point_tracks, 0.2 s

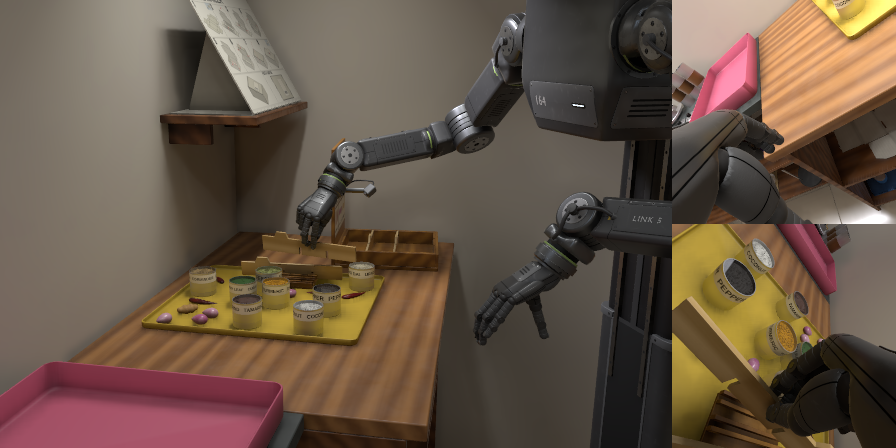R -52 40 1569, -23 90 36, -48 22 -85, 0, tips 12 34 104, 21 46 106, 5 47 106, -8 34 50, -17 31 48. L 266 166 1081, 0 97 24, 100 -1 7, 81, tips 13 10 103, 18 -89 104, 3 -90 105, -11 -90 102, -24 -88 86. Base. Camera 521, 0 -97 -24
0: (323.7, 190.7, 1.526)
1: (313.7, 239.9, 1.578)
2: (309.1, 242.1, 1.561)
3: (0.012, 0.034, 0.104)
4: (0.021, 0.046, 0.106)
5: (0.005, 0.047, 0.106)
6: (-0.008, 0.034, 0.050)
7: (-0.017, 0.031, 0.048)
10: (515.7, 256.3, 1.053)
11: (543.3, 331.7, 1.084)
12: (478.0, 333.2, 1.077)
13: (0.013, 0.010, 0.103)
14: (0.018, -0.089, 0.104)
15: (0.003, -0.090, 0.105)
16: (-0.011, -0.090, 0.102)
17: (-0.024, -0.088, 0.086)
base: (0.000, 0.000, 0.000)

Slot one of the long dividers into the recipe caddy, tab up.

0: (337.7, 189.0, 1.524)
1: (329.9, 237.7, 1.581)
2: (323.8, 239.5, 1.566)
3: (0.014, 0.052, 0.097)
4: (0.018, 0.037, 0.103)
5: (0.004, 0.038, 0.101)
6: (-0.008, 0.034, 0.049)
7: (-0.016, 0.031, 0.048)
10: (515.6, 256.4, 1.052)
11: (543.1, 331.8, 1.084)
12: (477.8, 333.3, 1.077)
